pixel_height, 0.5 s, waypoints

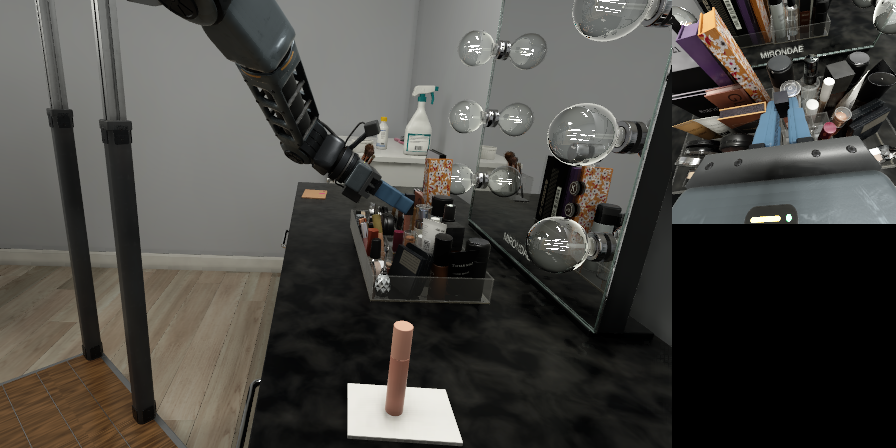R 140 191 771, 87 49 1, 3 -2 -100, 16. Camera 311, 2 30 95, 100 -5 0

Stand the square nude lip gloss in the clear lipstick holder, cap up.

R401209108500500500494
